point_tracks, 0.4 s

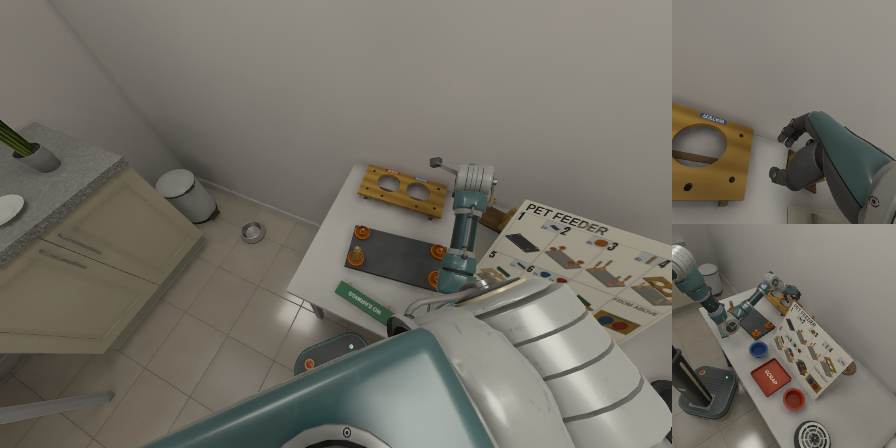R 404 -117 737, 13 37 92, 63 -75 21, 40, tips 15 19 125, 23 74 126, 6 74 126, -10 40 66, -21 39 60. Base. Camera 725, 0 -50 -86
0: (474.5, 165.1, 0.627)
1: (453.8, 194.0, 0.731)
2: (463.2, 180.9, 0.744)
3: (0.015, 0.019, 0.125)
4: (0.023, 0.074, 0.126)
5: (0.006, 0.074, 0.126)
6: (-0.010, 0.040, 0.066)
7: (-0.021, 0.039, 0.060)
base: (0.000, 0.000, 0.000)

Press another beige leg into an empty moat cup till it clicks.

0: (507.8, 163.6, 0.634)
1: (481.1, 190.5, 0.742)
2: (496.7, 182.2, 0.744)
4: (0.024, 0.075, 0.126)
7: (-0.021, 0.040, 0.059)
